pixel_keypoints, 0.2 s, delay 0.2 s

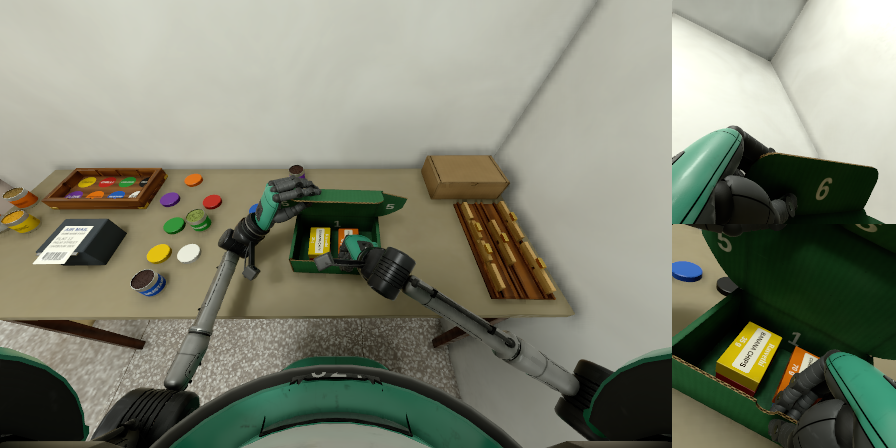R 18 101 555, -27 57 77, 0 -80 60, 0, tips 16 43 123, 21 55 125, 4 55 124, -13 55 121, -27 53 110. L -48 -61 487, 94 -27 22, 0 63 78, 0, tips 15 -44 122, 22 -61 127, 4 -55 127, -13 -50 121, -28 -50 109. Base. Head 0 49. Camera 1346, 0 -60 -80

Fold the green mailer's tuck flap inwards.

R523526518507568513507558513t502524489i499487494m500494497r501497499l500499500 L427489562479467543479461539t497497499i498518494m500509495r500502499l500499501 B500500500 E499500
